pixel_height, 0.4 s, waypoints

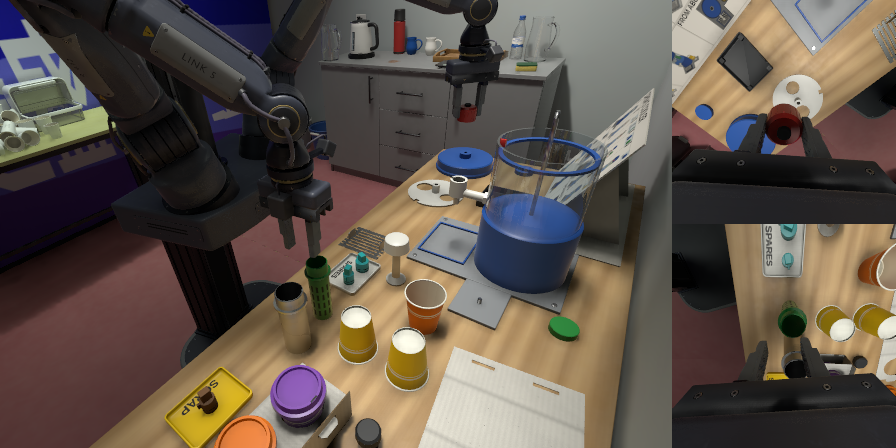R -84 369 500, 0 100 -1, 85 0 -53, 42. L 306 292 914, 1 100 0, -100 1 -9, 43. Base. Camera 543, -4 55 83, 100 7 0

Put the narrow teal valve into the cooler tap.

R339228152500490499500 L466110251500500500491 B500500500
